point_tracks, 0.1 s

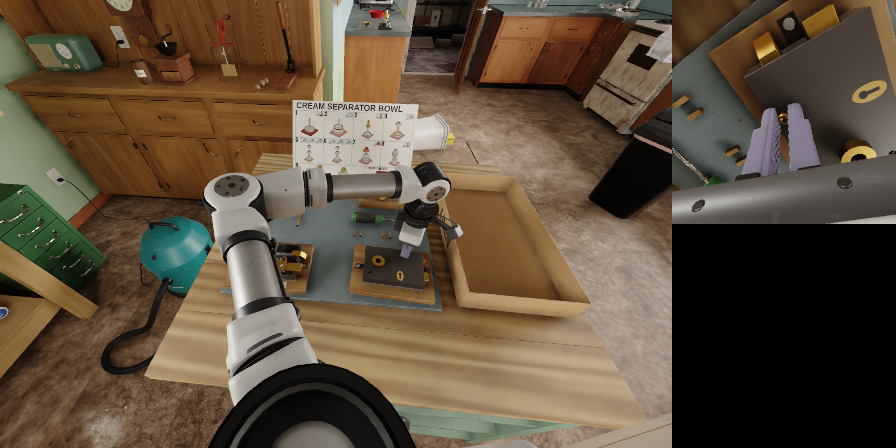R 184 70 674, 0 68 73, -42 66 -62, 10. Base. Camera 611, 0 -69 -73
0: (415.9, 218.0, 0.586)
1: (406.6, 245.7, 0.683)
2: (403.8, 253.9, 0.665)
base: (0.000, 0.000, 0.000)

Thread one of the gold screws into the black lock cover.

0: (415.8, 217.8, 0.587)
1: (407.5, 247.7, 0.679)
2: (402.3, 251.5, 0.670)
